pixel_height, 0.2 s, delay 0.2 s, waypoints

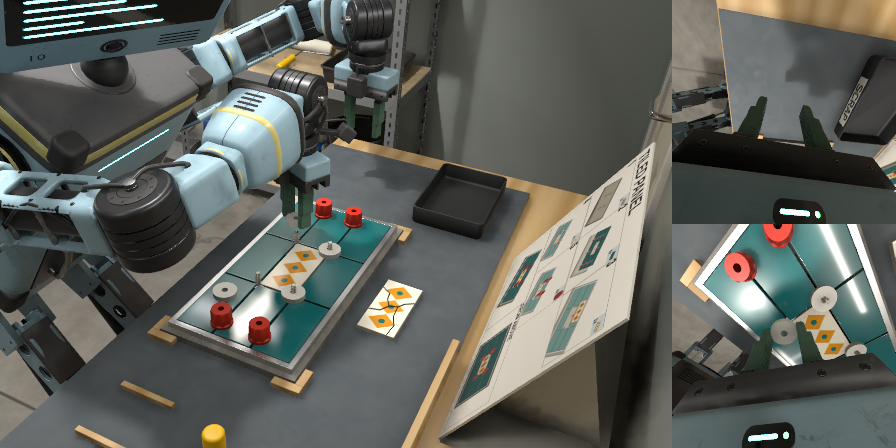R -43 582 899, 0 100 0, 62 0 -78, 34. L 73 544 1158, 1 100 0, 86 -1 -51, 47. Base. Camera 666, 2 55 83, 100 -4 0

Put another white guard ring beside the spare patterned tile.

R296221077500494500490 L362126121 B500501500
